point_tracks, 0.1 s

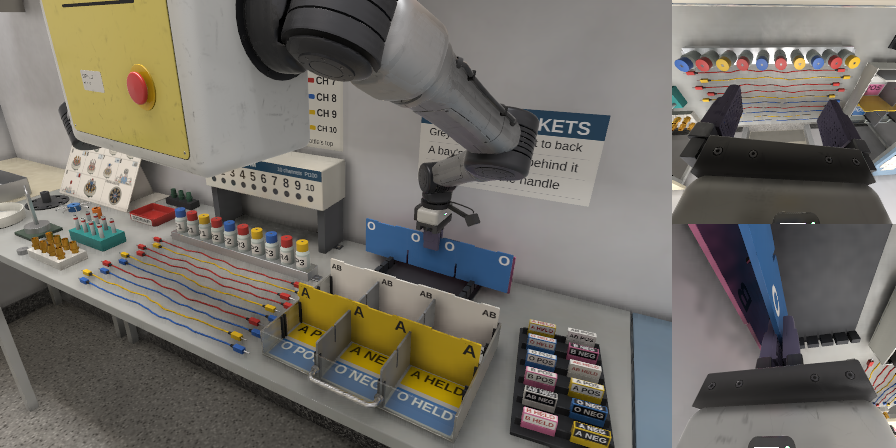R 241 48 1105, 2 91 42, -57 35 -74, 4. L -254 -197 1161, 9 90 42, 75 21 -62, 94. Base. Camera 609, -1 -91 -41
0: (435.1, 197.3, 1.055)
1: (433.4, 240.4, 1.114)
2: (429.6, 244.1, 1.096)
10: (229.1, 101.0, 1.111)
11: (251.8, 150.1, 1.126)
12: (224.9, 145.4, 1.197)
base: (0.000, 0.000, 0.000)

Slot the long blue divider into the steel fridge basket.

0: (435.6, 178.8, 1.027)
1: (433.5, 224.4, 1.084)
2: (430.1, 227.3, 1.069)
10: (229.2, 101.1, 1.111)
11: (251.9, 150.1, 1.126)
12: (225.0, 145.4, 1.197)
